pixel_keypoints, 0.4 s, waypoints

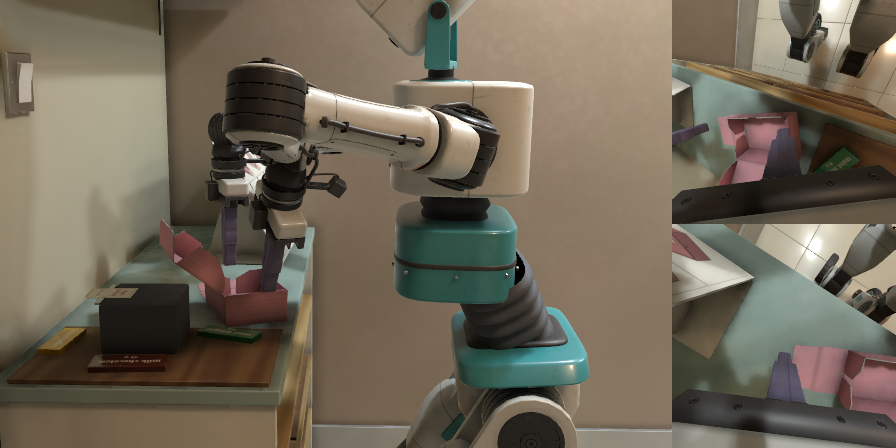R -213 70 1551, -2 98 22, 36 21 -91, 0. L -112 98 1287, -17 81 56, 33 58 -75, 0. Base. Camera 412, 1 -98 -19

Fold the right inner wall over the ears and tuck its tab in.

R393471502391555504395560501 L441509502434602501431591501 B500500500
